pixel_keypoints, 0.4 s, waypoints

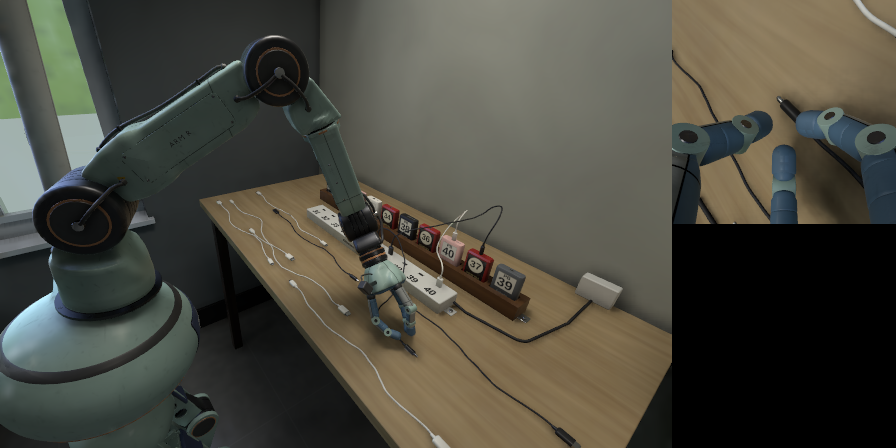R 145 224 681, 38 91 -17, -42 33 84, 20, tips 0 -18 146, 16 9 146, -15 9 147. Base. Camera 556, 3 -88 -48

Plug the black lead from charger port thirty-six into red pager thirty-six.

R546595498577674495563674502t500500500i500500500m500500500 B500500500
